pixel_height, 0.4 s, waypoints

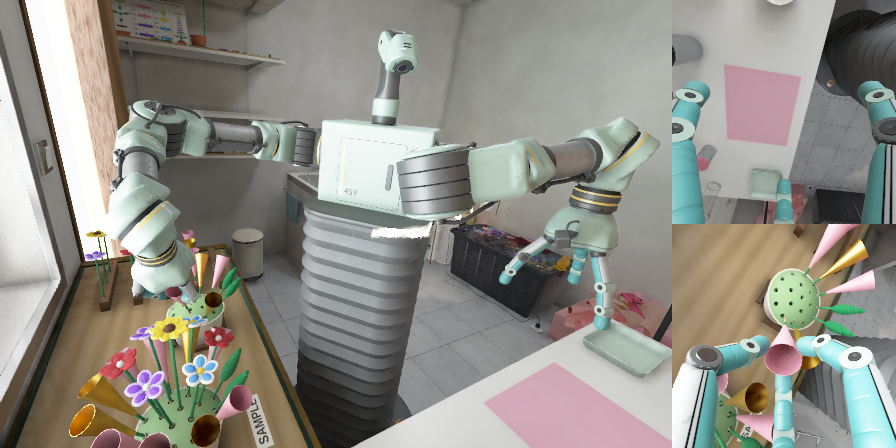R -285 361 522, -15 83 54, 85 -18 50, 31, tips 0 -24 146, 19 11 147, -21 12 146. L 407 266 461, 0 100 0, -92 0 38, 142, tips 0 82 147, 71 -41 147, -71 -41 147. Base. Camera 591, 3 36 93, 100 -8 0

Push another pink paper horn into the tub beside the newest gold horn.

R177295219503495500485t500502499i496498499m502499499 L557288325500500500500 B500500500
